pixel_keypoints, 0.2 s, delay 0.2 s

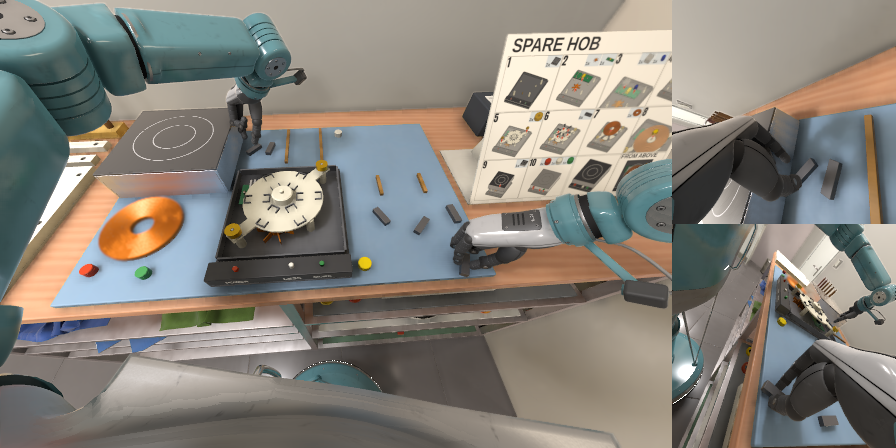R 231 66 396, -1 57 82, -93 -31 21, 2, tips 15 33 124, 16 57 126, 6 43 73. L -217 -219 561, -12 69 71, 80 49 -34, 11, tips 15 -28 124, 15 -65 125, 6 -44 74. Base. Camera 390, 0 -57 -82

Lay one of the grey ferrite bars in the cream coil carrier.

R672481466632547475622543473t501511496i502486495m500500496 L404287500418373498408364502t500500500i500499500m500500499
